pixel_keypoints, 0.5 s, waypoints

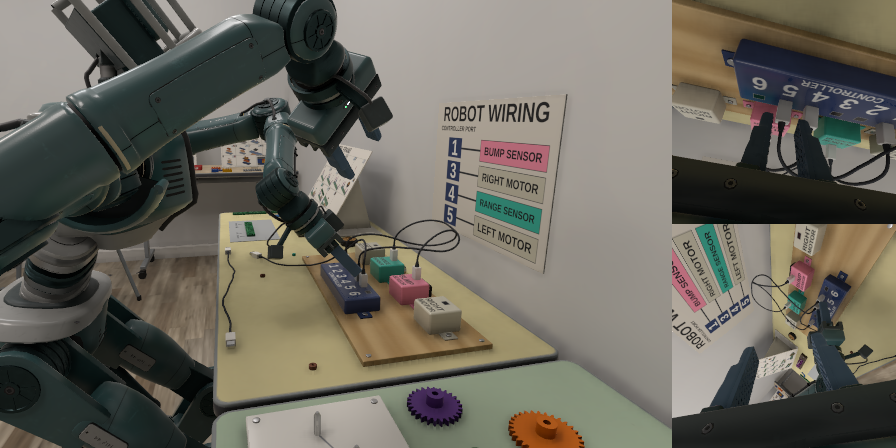R 30 -98 571, 33 43 84, -56 81 -19, 56. L 30 82 829, 64 69 33, -24 -22 94, 24. Base. Camera 359, 1 -97 -24

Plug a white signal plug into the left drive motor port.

R494323587531377577500436577 L445427508483492517494495480 B500500500
